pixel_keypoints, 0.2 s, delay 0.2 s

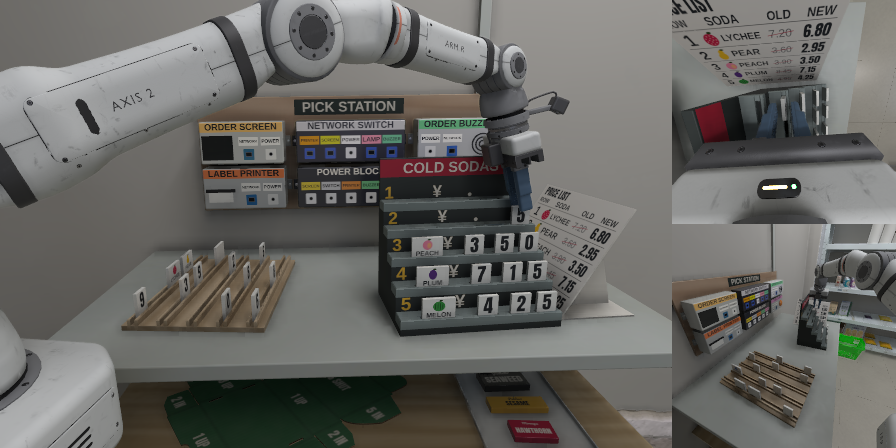R 319 -38 775, 27 93 26, 11 24 -96, 19. Camera 337, -1 -97 -24

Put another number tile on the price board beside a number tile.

R647320455651426462664431461
